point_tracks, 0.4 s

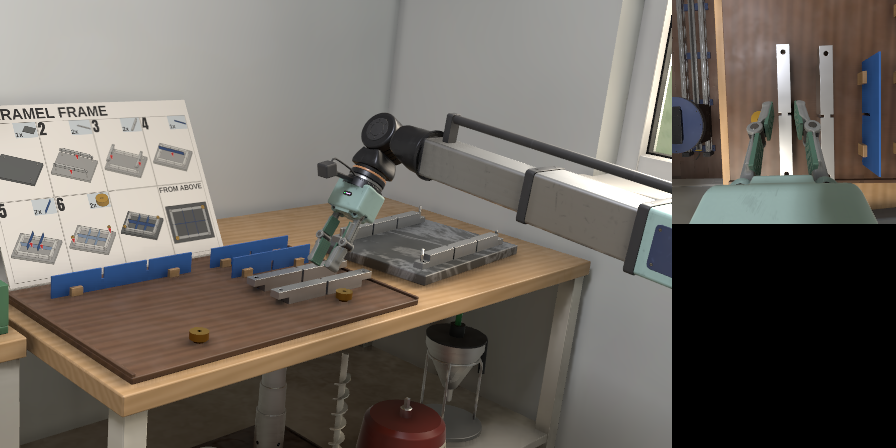R -17 56 1512, -46 87 -16, -70 -24 67, 27. Base. Camera 521, 9 -96 -26
0: (357.9, 193.9, 1.532)
1: (334.7, 261.2, 1.497)
2: (314.8, 253.5, 1.528)
base: (0.000, 0.000, 0.000)

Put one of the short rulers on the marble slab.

0: (356.1, 215.9, 1.543)
1: (332.6, 282.9, 1.507)
2: (313.0, 274.8, 1.538)
